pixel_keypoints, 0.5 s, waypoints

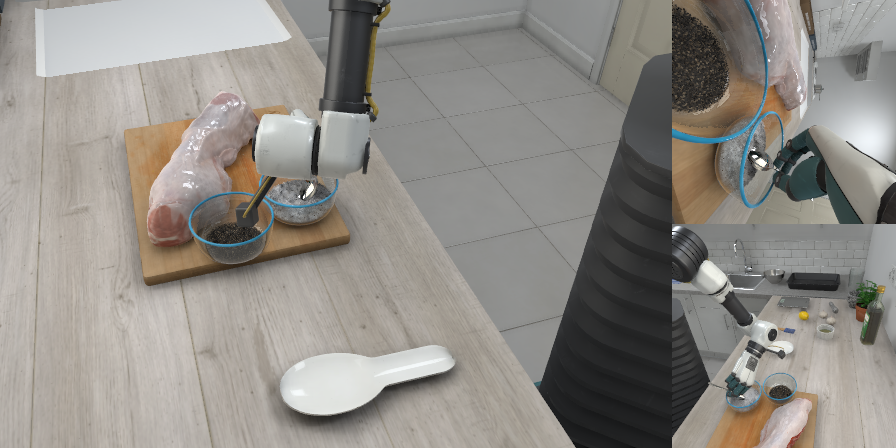R -26 -87 993, 55 23 80, -63 -51 58, 2, tips 16 38 124, 24 55 125, 7 55 125, -10 40 62, -22 39 57. Camera 659, 0 -76 -64

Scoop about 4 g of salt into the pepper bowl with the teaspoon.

R433371501480429503472421500t500504499i499499499m500498499r500500500l500500501
